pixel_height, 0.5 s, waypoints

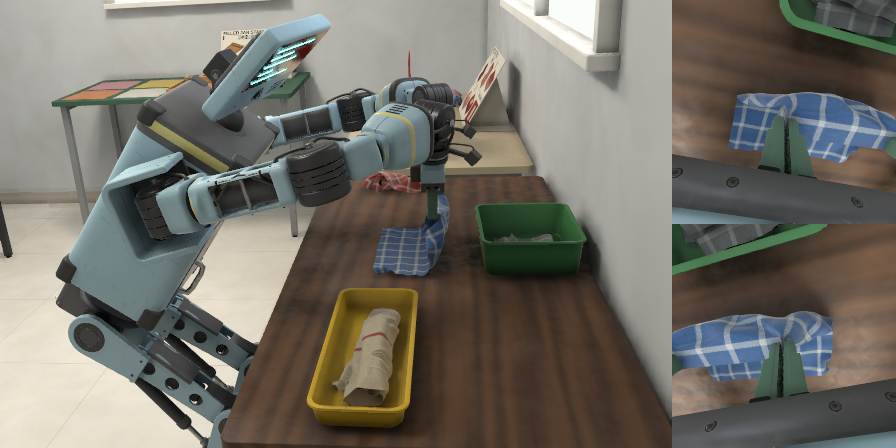R 174 522 1417, 1 99 13, -11 13 -99, 3. L 195 522 1561, -1 99 -12, -12 -12 -99, 2. Base. Camera 645, -2 35 93, 100 6 0

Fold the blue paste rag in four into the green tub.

R441217110500501499501 L441195110500500499501 B500500500
